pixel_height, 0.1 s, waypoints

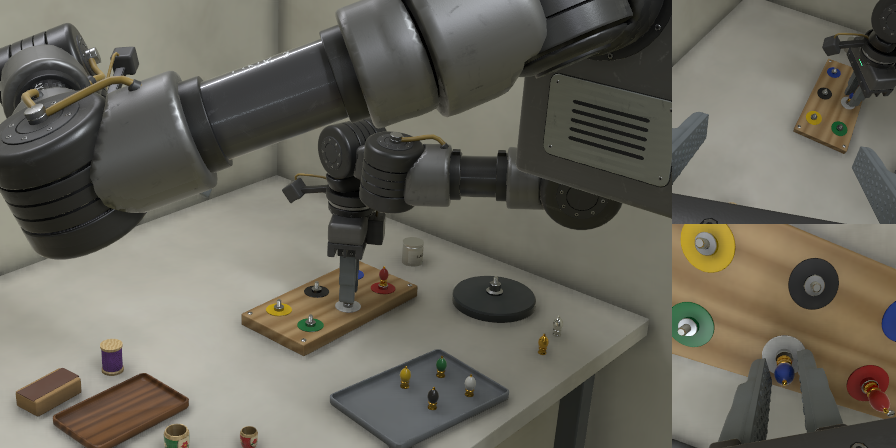R 40 724 1373, 0 100 0, 15 0 99, 21. L -190 492 1213, 28 61 74, 90 11 -43, 110. Base. Camera 771, 1 42 91, 100 -3 0

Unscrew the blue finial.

R348287047500499500479 L159170278 B500500500
